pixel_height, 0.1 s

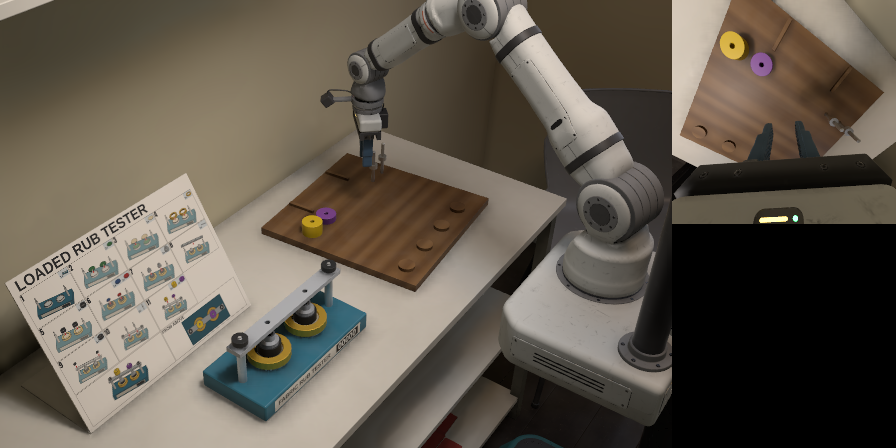R 75 1048 1713, 0 100 0, -12 0 99, 31. Base. Camera 1203, 0 58 81, 100 -1 0

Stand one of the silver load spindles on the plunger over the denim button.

R368148152500481500500 B500500500
